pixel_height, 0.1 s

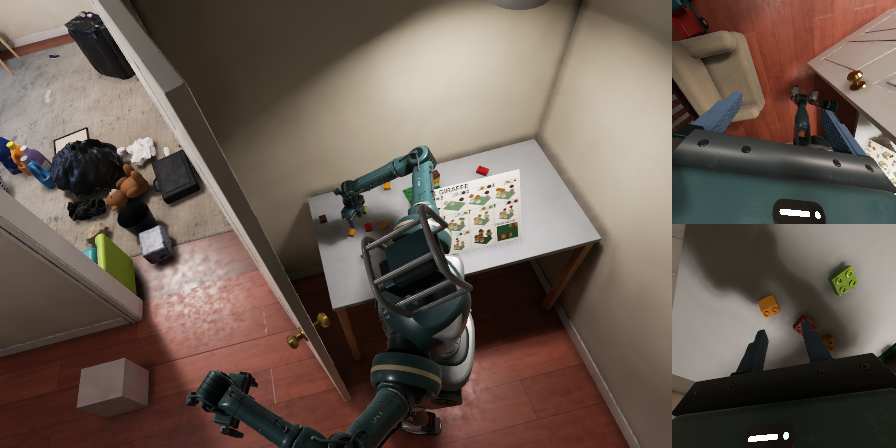R -141 1533 1041, 1 100 0, 51 -1 86, 47. L -396 1134 225, 0 100 0, 20 0 98, 110. Base. Camera 1625, -12 82 55, 99 14 0

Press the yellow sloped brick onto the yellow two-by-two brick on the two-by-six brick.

R350224071500480500500 L245408491 B500500500
